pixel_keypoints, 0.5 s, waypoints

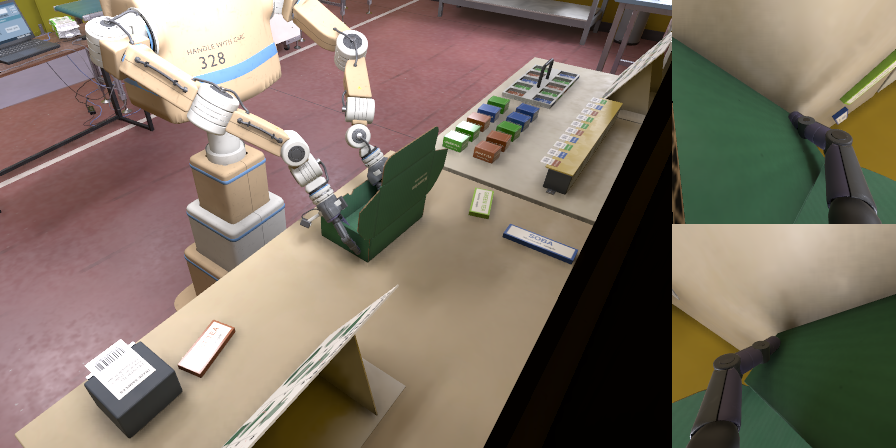R 52 61 1185, 55 83 11, 12 -20 97, 12, tips 0 -12 145, 0 17 143. L 199 -58 1335, 59 79 16, 80 -59 -5, 8, tips 0 13 147, 0 -12 144. Base. Camera 831, -1 -77 -64

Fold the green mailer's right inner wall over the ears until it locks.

R492483507518542512519539502t500504499i500500501 L544417502571466497565472497t500487494i500510496 B500500500
